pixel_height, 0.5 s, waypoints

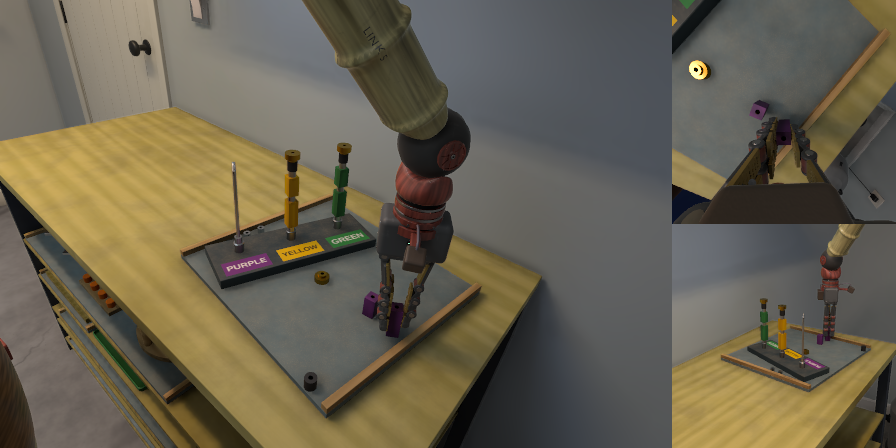R 127 443 441, 0 100 0, 99 0 -14, 19. Base. Camera 496, 4 54 84, 100 -8 0

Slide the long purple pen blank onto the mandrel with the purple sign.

R379261138500496499494 B500500500
